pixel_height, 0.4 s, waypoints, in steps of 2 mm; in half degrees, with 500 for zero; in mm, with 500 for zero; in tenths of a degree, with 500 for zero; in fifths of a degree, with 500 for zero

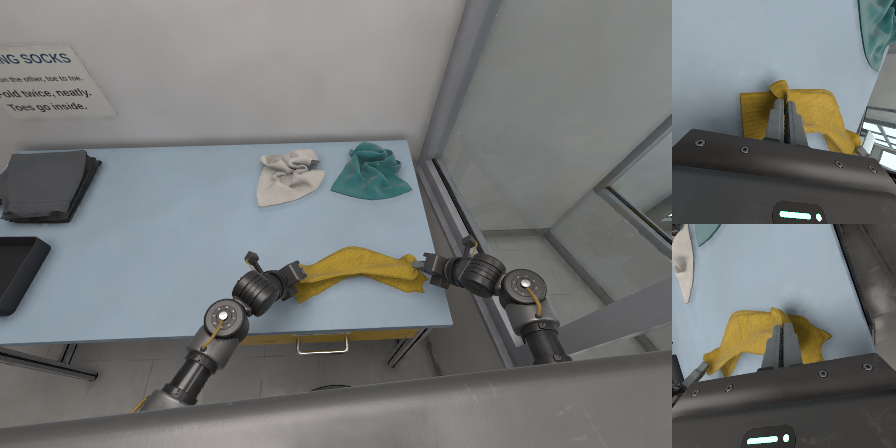R 227 772 382, -43 76 49, 84 53 -9, 2. L -103 772 359, 31 76 57, 80 -53 28, 4. Base. Head -6 56. Camera 1624, 0 83 56, 100 0 0

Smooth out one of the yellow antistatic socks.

R417270419501500501501 L298278419501500498496 B500500500
